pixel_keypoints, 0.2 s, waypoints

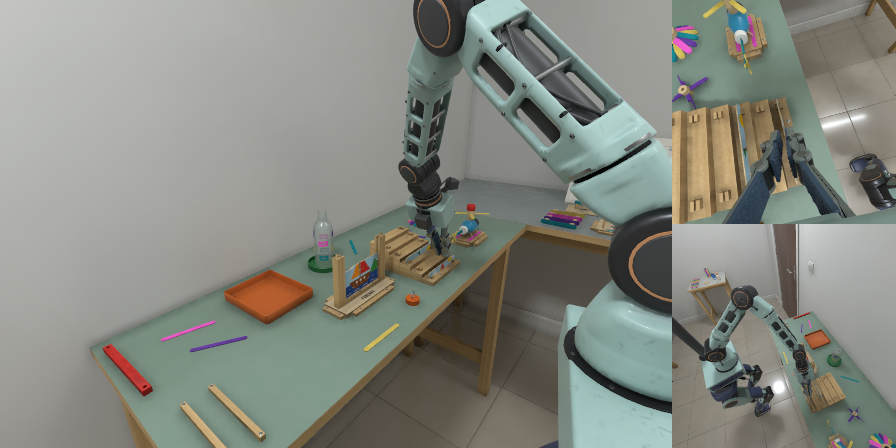R 281 66 941, 36 68 63, 74 21 -64, 8. Base. Camera 476, -4 -94 -35

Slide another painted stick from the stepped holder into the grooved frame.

R595489502598534505611539499 B500500500
